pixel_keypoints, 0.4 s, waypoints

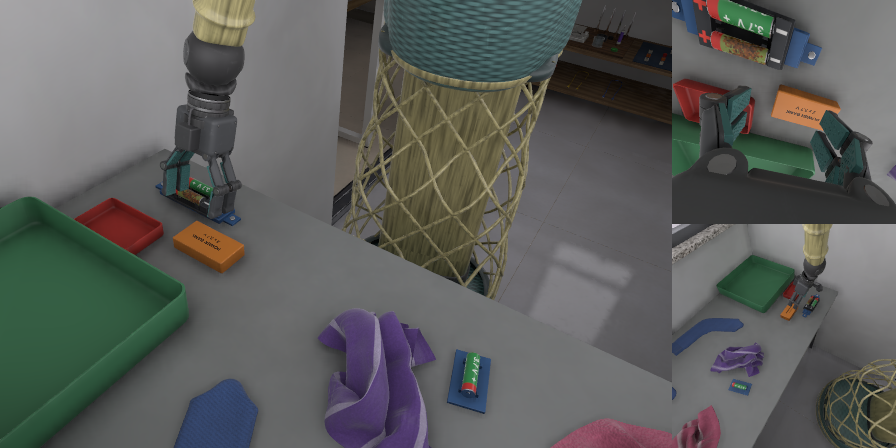R -227 -44 892, -21 88 43, 84 39 -38, 88. Camera 626, 6 -77 -63

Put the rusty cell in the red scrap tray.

R358323572330406566374438569
